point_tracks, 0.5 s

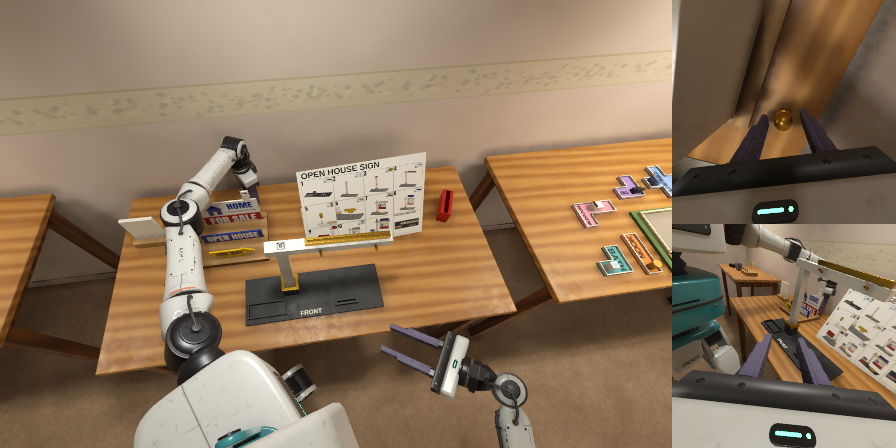R 133 281 761, -85 -23 47, 45 -77 45, 46. L -318 -104 1177, -2 50 87, -63 -68 38, 58. Base. Camera 1008, 2 -50 -87
0: (439.3, 359.5, 0.705)
1: (384.4, 351.2, 0.746)
2: (394.6, 325.7, 0.776)
10: (243.2, 175.3, 1.073)
11: (245.3, 188.7, 1.192)
12: (256.2, 202.2, 1.162)
base: (0.000, 0.000, 0.000)

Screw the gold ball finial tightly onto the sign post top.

0: (439.3, 359.6, 0.705)
1: (384.4, 351.3, 0.746)
2: (394.6, 325.7, 0.776)
10: (244.2, 177.5, 1.085)
11: (246.1, 190.6, 1.203)
12: (257.0, 204.0, 1.174)
